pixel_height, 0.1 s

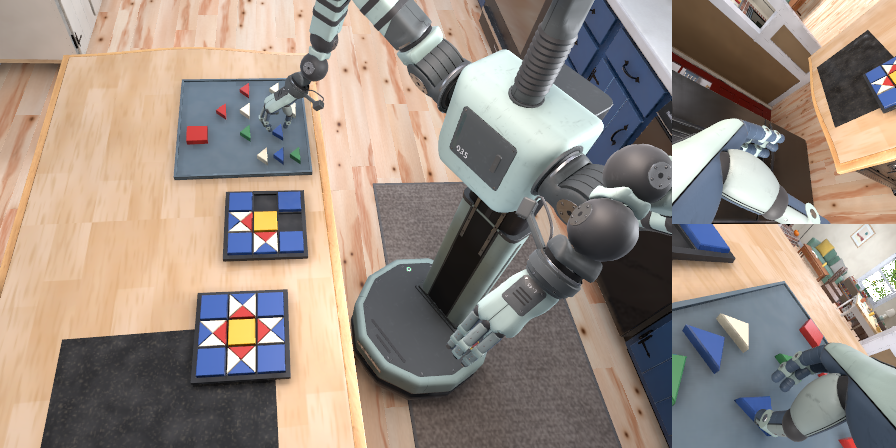R -84 971 982, 0 100 -2, -98 -1 -21, 30, tips 12 18 105, 20 61 106, 5 61 105, -8 34 55. L 245 606 257, 0 100 0, 82 0 57, 81, tips 13 10 103, 18 -89 104, 3 -89 105, -11 -90 102. Base. Camera 1021, 7 82 56, 100 -8 0

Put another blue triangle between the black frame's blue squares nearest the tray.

R277124048500502500501t500500500i500500500m500500500r500500499 L480326415500500500500 B500500500
